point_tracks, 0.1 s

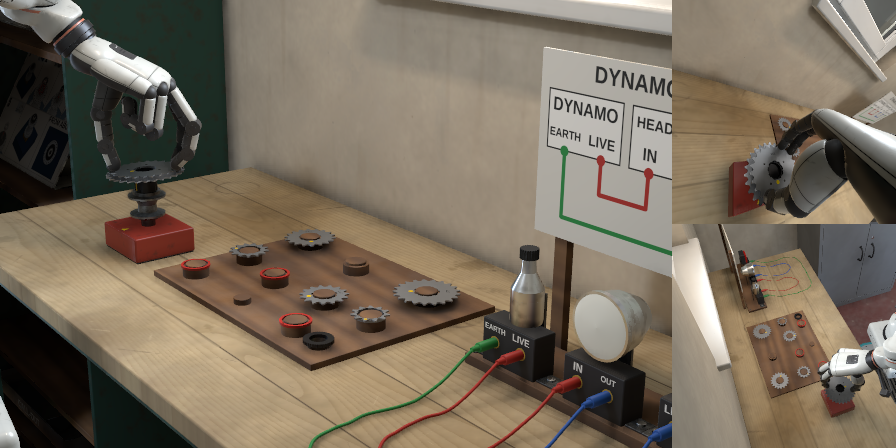R -288 -101 1698, 5 95 31, 100 -4 -2, 75, tips 22 17 177, 34 112 177, 9 115 178, -14 60 79, -31 60 73. Camera 581, -1 -95 -31
0: (136.9, 78.2, 1.661)
1: (114.1, 158.1, 1.699)
2: (176.2, 155.2, 1.697)
3: (0.022, 0.017, 0.177)
4: (0.034, 0.112, 0.177)
5: (0.009, 0.115, 0.178)
6: (-0.014, 0.060, 0.079)
7: (-0.031, 0.060, 0.073)

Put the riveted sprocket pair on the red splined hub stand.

0: (140.2, 78.5, 1.660)
1: (119.0, 157.1, 1.698)
2: (171.6, 156.7, 1.697)
3: (0.022, 0.033, 0.175)
4: (0.033, 0.107, 0.177)
5: (0.009, 0.108, 0.176)
